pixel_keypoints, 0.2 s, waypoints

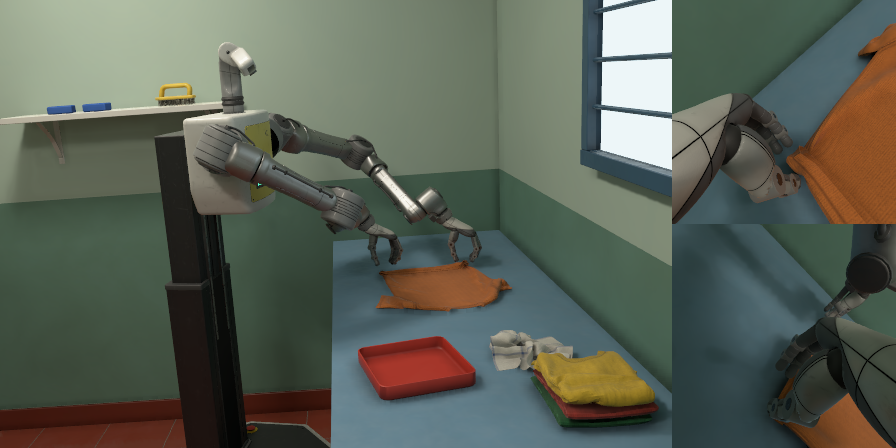R 167 126 2276, 7 97 22, 95 -13 29, 37, tips 14 24 134, 25 77 135, 7 76 135, -12 77 131. L 444 117 2282, 7 97 22, -99 4 14, 36, tips 14 -24 134, 25 -77 135, 6 -76 135, -11 -77 131. Base. Camera 1482, -7 -97 -22

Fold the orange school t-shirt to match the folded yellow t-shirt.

R545501499540552500554549499t500501500i499500500m500500500r500500500 L625497501616548501635547500t500500500i500499500m500500500r500499500 B500500500
